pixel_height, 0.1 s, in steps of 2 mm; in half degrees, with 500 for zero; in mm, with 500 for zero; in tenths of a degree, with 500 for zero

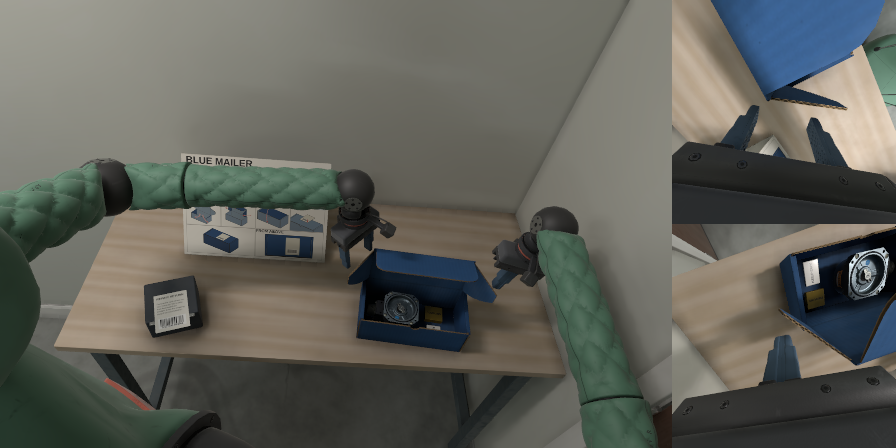R 436 860 602, -21 98 2, -97 -21 12, 0. L 109 858 670, 14 99 -2, -73 9 -68, 63. Base. Camera 1882, 5 75 66, 100 -7 0

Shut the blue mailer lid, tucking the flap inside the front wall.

R496283511501500500500 L357254512501501500500 B500500500
